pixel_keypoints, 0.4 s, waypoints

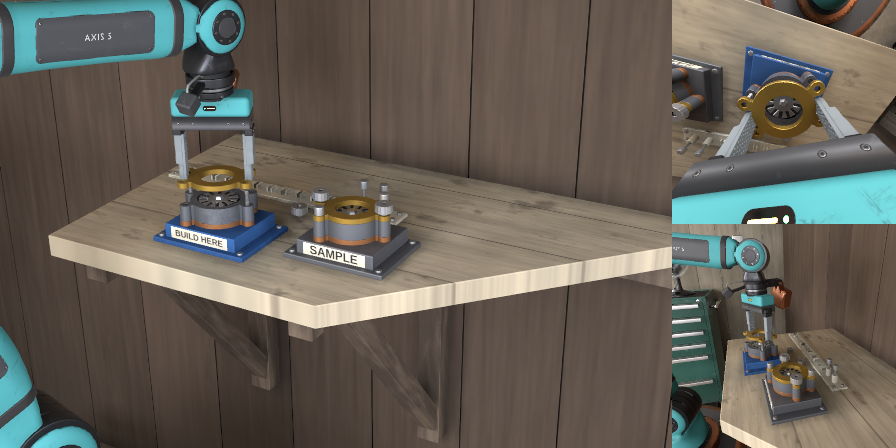R -174 -75 1632, 2 91 42, -100 0 5, 83. Camera 712, -2 -91 -42

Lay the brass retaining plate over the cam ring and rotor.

R376313502413429503352429502
